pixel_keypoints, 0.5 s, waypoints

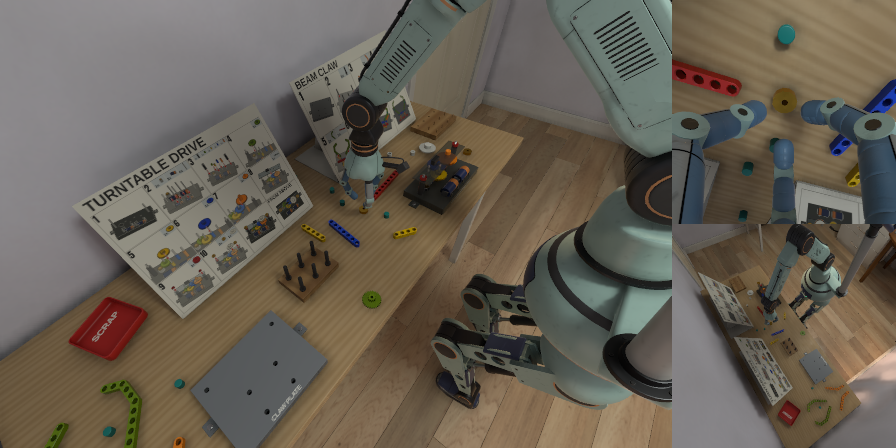R 72 -71 813, 6 64 76, -75 54 -39, 32, tips 0 -24 146, 21 12 146, -21 12 146. Base. Camera 1355, -6 -65 -76

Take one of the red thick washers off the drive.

R559351430565409436544422440t500500500i500500500m500500500 B500500500
